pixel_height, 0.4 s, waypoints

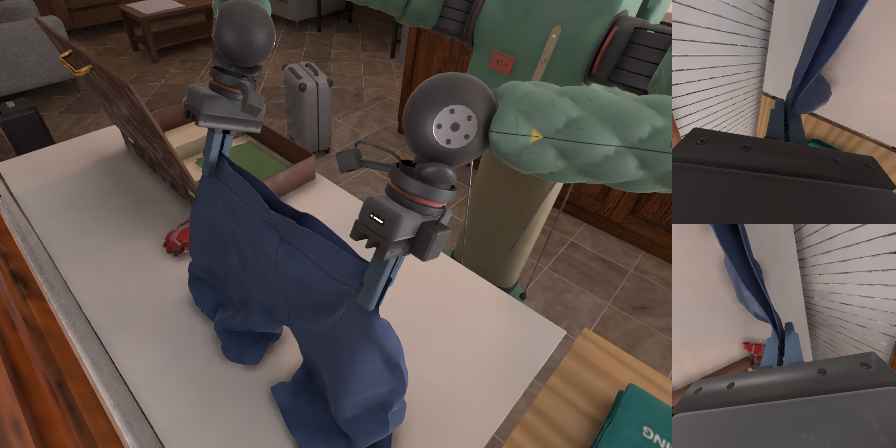R -193 374 544, -32 90 -30, -66 -43 -62, 5. L 46 373 291, -31 90 -30, 65 43 62, 3. Base. Camera 736, 1 67 74, 100 -1 0

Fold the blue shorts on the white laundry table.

R249184300495500505502 L400300301495500505497 B500500501
